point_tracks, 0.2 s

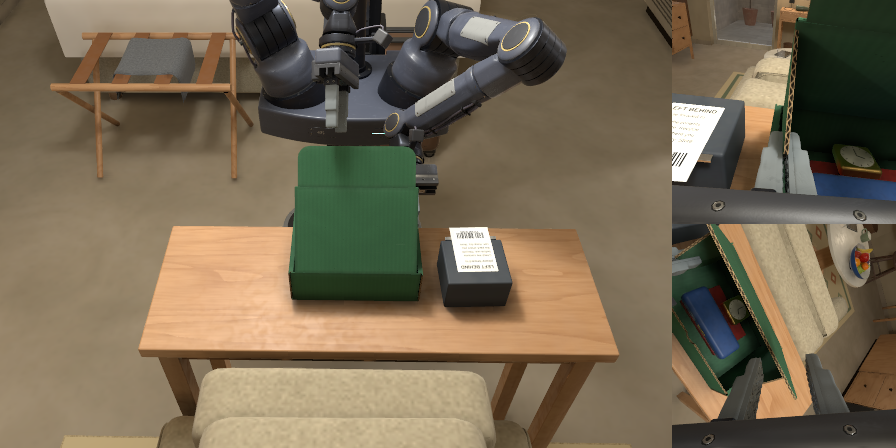R 1 -181 1083, -2 100 -1, -33 -2 -94, 37. L 148 -5 1172, 1 88 -47, -100 0 -2, 2. Base. Camera 958, -1 -69 -72
0: (337.0, 55.9, 1.085)
1: (340.8, 125.1, 1.110)
2: (330.1, 119.4, 1.056)
10: (406.9, 168.9, 1.229)
11: (405.2, 220.6, 1.172)
12: (416.6, 220.6, 1.172)
base: (0.000, 0.000, 0.000)

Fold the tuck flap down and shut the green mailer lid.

0: (341.8, 65.6, 1.062)
1: (342.8, 136.0, 1.091)
2: (337.3, 131.4, 1.035)
10: (406.8, 169.1, 1.229)
11: (405.8, 220.7, 1.171)
12: (416.1, 220.6, 1.172)
